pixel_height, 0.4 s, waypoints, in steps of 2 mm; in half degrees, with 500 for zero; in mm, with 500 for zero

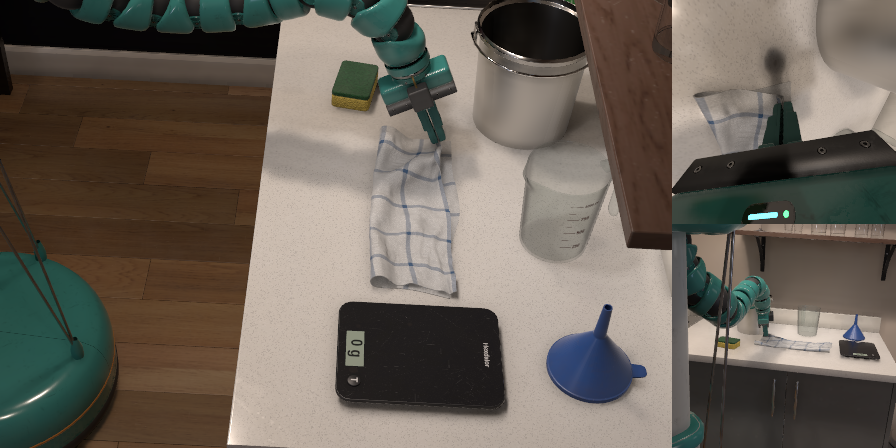R 202 1128 1375, 39 91 -8, 92 -38 12, 2. Camera 2078, 3 70 72, 100 -4 0

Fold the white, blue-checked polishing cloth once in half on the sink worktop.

R433130477500500500499
